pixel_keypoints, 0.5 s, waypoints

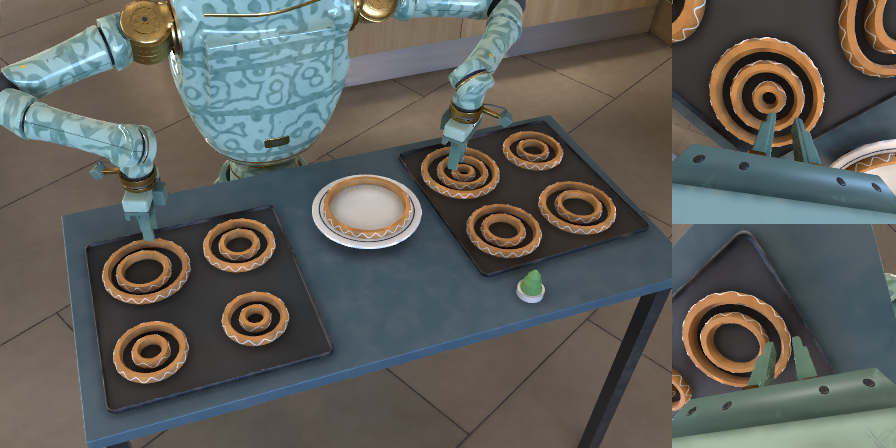R -374 10 1508, 0 73 68, 2 -68 73, 24. L 266 -141 1660, -4 72 69, -48 59 -65, 24. Base. Camera 1084, 0 -73 -68

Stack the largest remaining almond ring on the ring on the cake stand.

R305438500 L612346479600421481611406479 B500500500
